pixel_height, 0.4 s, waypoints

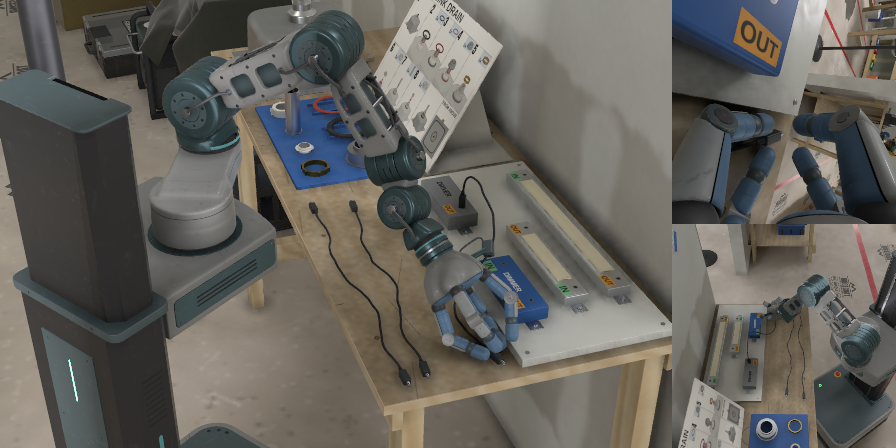R 227 1061 1328, 52 60 -60, -26 -56 -79, 34, tips 0 -27 157, 26 0 158, 0 26 157, -26 0 157. Base. Camera 1092, -1 53 85, 100 2 0

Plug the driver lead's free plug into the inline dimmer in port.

R496344027500505500501t500500500i500500500m500500500r499500501 B500500500
